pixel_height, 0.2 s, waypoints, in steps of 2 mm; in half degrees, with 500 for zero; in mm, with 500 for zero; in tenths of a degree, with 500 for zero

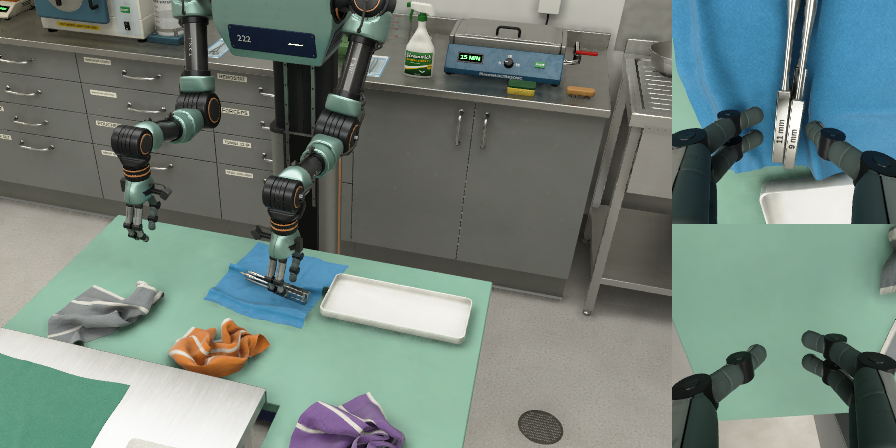R -445 951 1420, 0 100 -1, -31 -1 -95, 31, tips 0 -24 145, 12 24 147, -12 24 146. L -102 995 1275, 0 100 0, 47 0 88, 37, tips 0 28 145, 12 -26 146, -12 -26 146. Base. Camera 1884, 1 55 84, 100 -1 0

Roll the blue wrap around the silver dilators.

R145229466499500499501t500500500i500501500m500500500 L286282444500500500501t500500500i500499500m500500500 B500501500
